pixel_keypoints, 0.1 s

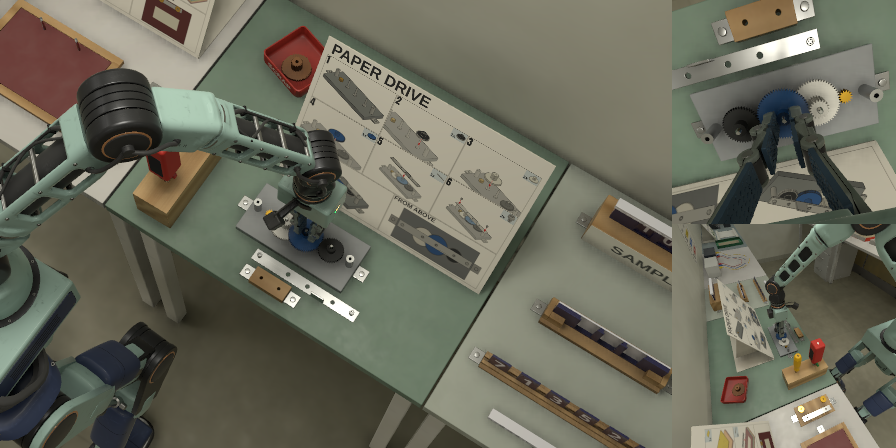R -49 7 1813, -7 37 93, -84 -52 14, 15. Base. Camera 1746, 6 -37 -93

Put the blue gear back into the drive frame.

R474464500482515499459494501
